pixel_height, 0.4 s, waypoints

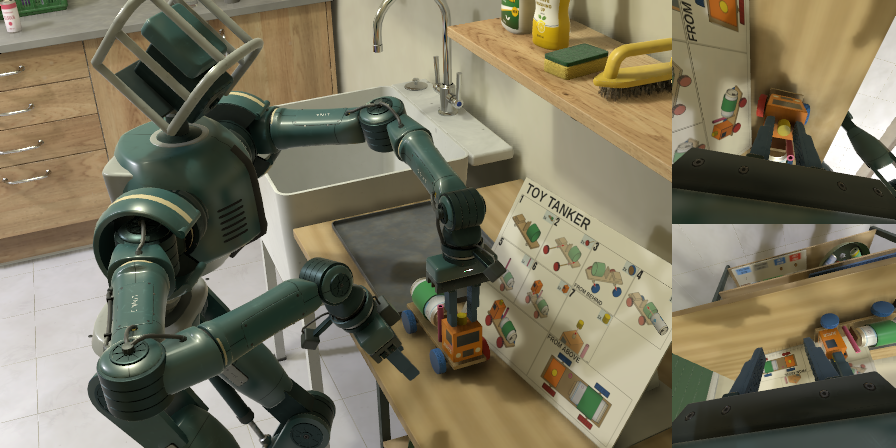R 39 861 1098, 50 85 17, -32 -1 95, 54. L 151 893 1248, 0 100 0, -95 0 -32, 26. Base. Camera 1005, -4 49 87, 100 7 0

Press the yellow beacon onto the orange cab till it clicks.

R401358144 L461311120500500500507
